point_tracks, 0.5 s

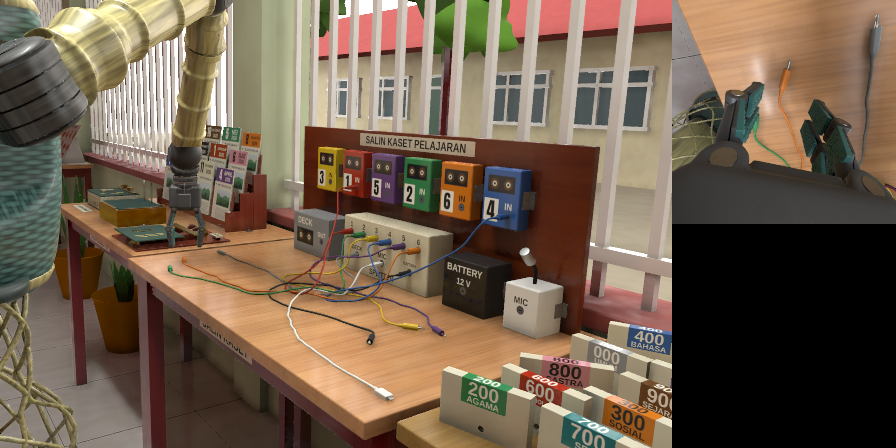R -402 42 1643, -3 98 18, 99 0 17, 61. Base. Camera 425, 3 -98 -18
0: (184.5, 194.3, 1.622)
1: (169.5, 238.8, 1.636)
2: (200.3, 238.7, 1.650)
base: (0.000, 0.000, 0.000)

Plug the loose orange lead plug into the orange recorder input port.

0: (181.7, 196.2, 1.621)
1: (166.7, 240.6, 1.635)
2: (197.6, 240.4, 1.651)
